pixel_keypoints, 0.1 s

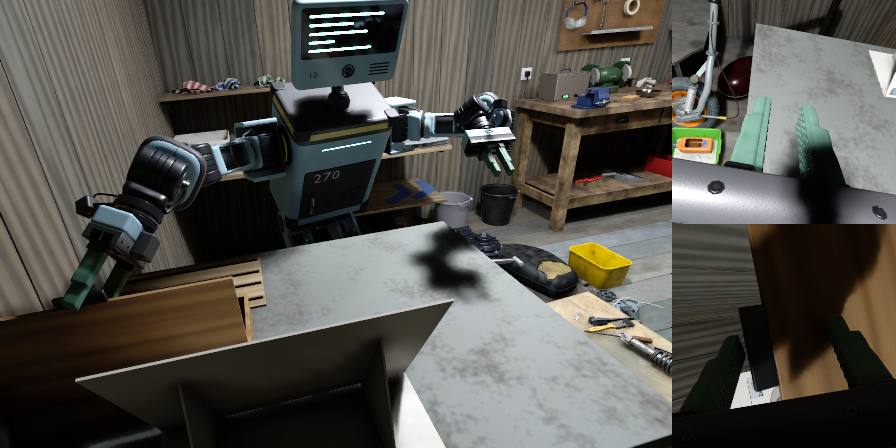R -328 106 525, -27 88 -40, -12 38 92, 66. L 383 -124 912, 14 79 -60, -99 10 -9, 22. Base. Camera 558, -7 -91 -42

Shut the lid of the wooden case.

R294505497 L646367500 B500500500
